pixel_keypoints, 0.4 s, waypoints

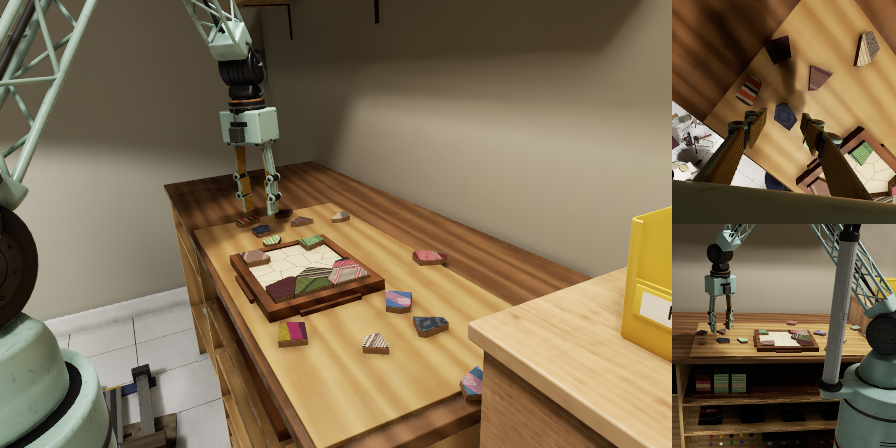R -198 -53 1219, 7 94 33, 87 11 -49, 68. Base. Camera 1230, -7 -94 -33

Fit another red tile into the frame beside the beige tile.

R423401528421462532436470522 B500500500
